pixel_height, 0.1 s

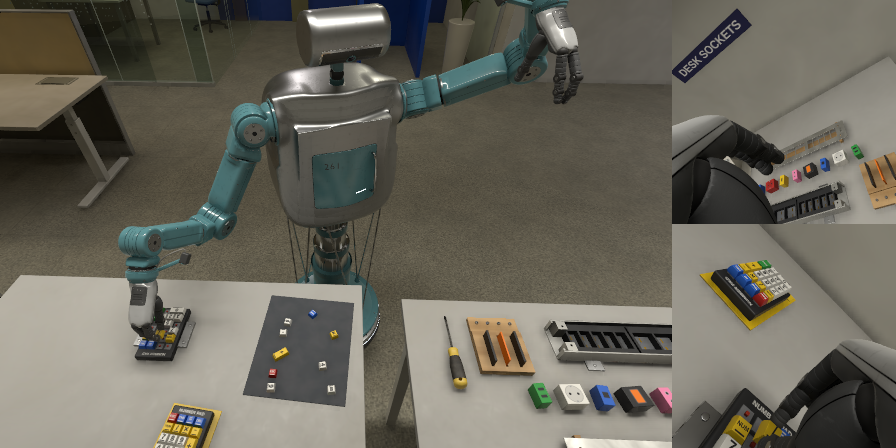R -420 760 446, -1 100 0, -4 0 -100, 2, tips 15 35 124, 16 60 125, 7 45 63. L 423 289 735, 0 100 0, -35 0 94, 96, tips 15 12 123, 21 -106 124, 4 -106 125. Base. Camera 819, 0 68 73, 100 0 0

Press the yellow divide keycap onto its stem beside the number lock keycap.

R159332048500502500498t502516494i502484494m500500500 L538085530 B500500500
